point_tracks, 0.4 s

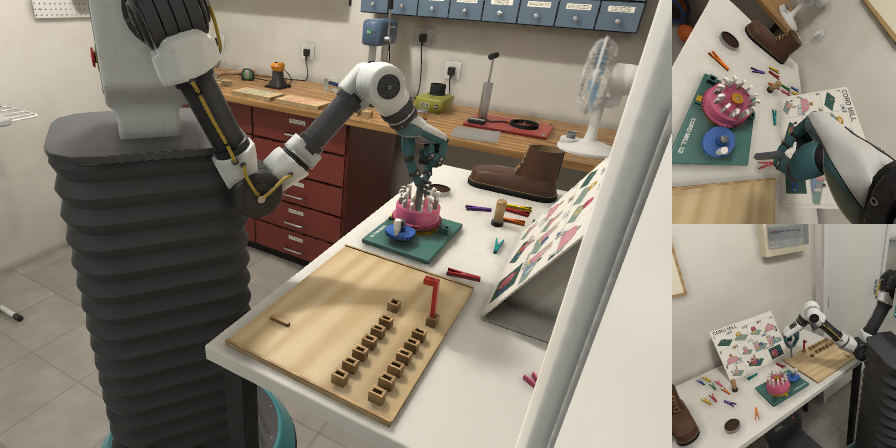R 179 -94 977, 9 96 27, 84 -22 49, 0, tips 15 36 124, 16 56 125, 7 45 63, -10 43 56, -22 42 51. Base. Camera 535, 5 -89 -45
0: (419.0, 118.7, 0.944)
1: (417.7, 178.5, 0.972)
2: (424.9, 176.8, 0.982)
3: (0.015, 0.036, 0.124)
4: (0.016, 0.056, 0.125)
5: (0.007, 0.045, 0.063)
6: (-0.010, 0.043, 0.056)
7: (-0.022, 0.042, 0.051)
base: (0.000, 0.000, 0.000)

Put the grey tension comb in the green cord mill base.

0: (419.2, 111.1, 1.010)
1: (423.3, 166.3, 1.044)
2: (426.0, 163.7, 1.061)
3: (0.017, 0.050, 0.120)
4: (0.018, 0.043, 0.120)
5: (0.007, 0.044, 0.063)
6: (-0.010, 0.044, 0.055)
7: (-0.021, 0.041, 0.051)
